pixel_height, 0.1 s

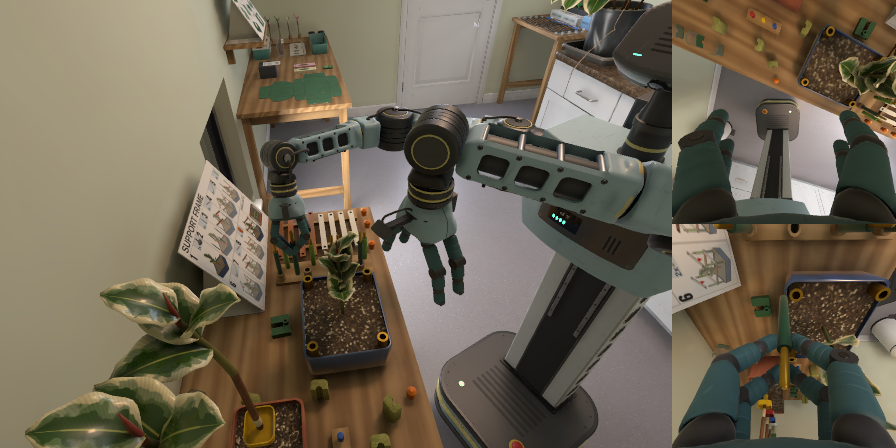R -139 600 619, 4 94 -34, 99 0 12, 7, tips 19 -12 130, 19 12 131, -19 5 128, -19 -5 128. L 111 435 400, 0 100 0, -49 0 87, 112, tips 19 66 131, 19 -66 131, -19 -66 131, -19 66 131. Base. Camera 834, -4 65 76, 100 6 0

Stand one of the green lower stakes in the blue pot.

R296248232499500499493t500516493i500475487m500482490r500518490 L419263399500500500500
